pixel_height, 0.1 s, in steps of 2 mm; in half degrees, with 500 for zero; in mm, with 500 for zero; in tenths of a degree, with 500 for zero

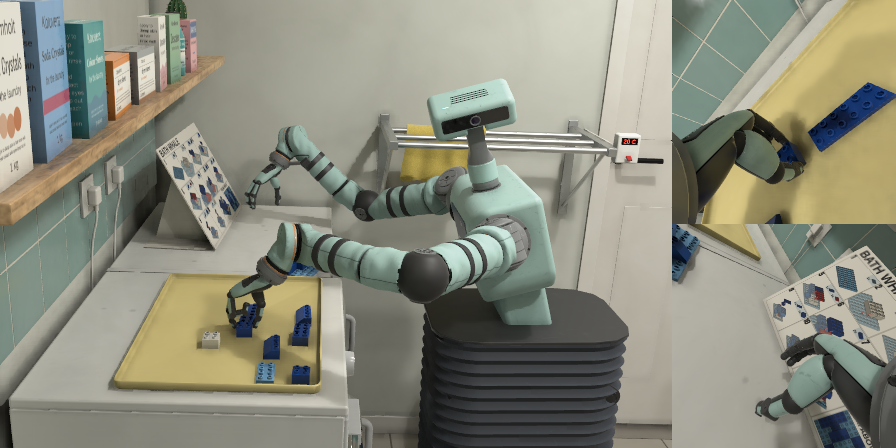R -183 601 2106, 1 100 0, -85 1 -53, 64, tips 13 1 104, 18 78 105, 3 78 105. L -161 652 1404, 0 100 0, 100 0 8, 15, tips 13 -20 104, 13 -58 105, 5 -37 57. Base. Camera 1527, 1 30 95, 100 -4 0

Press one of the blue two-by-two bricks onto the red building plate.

R264202463500500500501t499500500i500500500m500500500 L244319441500500500486t501486496i502514496m500500499 B500500500
